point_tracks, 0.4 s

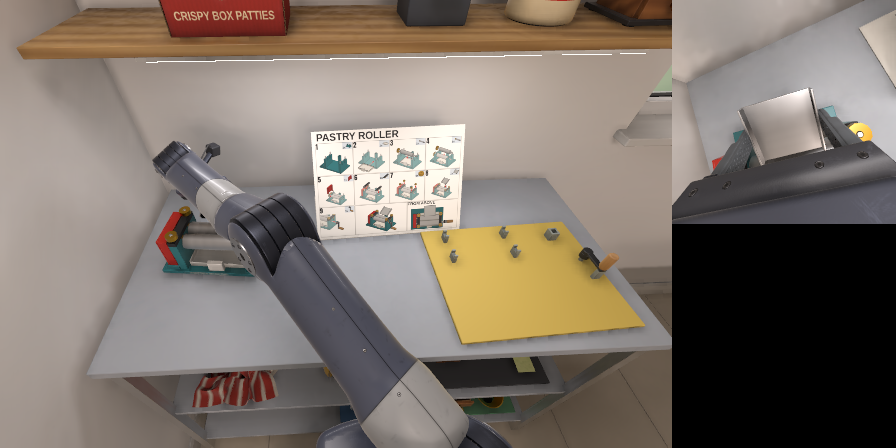R -304 -58 859, 3 27 96, 100 4 -4, 90. Base. Head -3 46. Camera 718, 0 -69 -72
0: (199.2, 183.2, 0.743)
1: (198.3, 200.2, 0.861)
2: (239.4, 201.7, 0.857)
base: (0.000, 0.000, 0.000)
head: (-0.047, 0.803)

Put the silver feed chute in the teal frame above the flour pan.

0: (199.6, 183.4, 0.745)
1: (196.5, 200.5, 0.862)
2: (241.4, 202.3, 0.858)
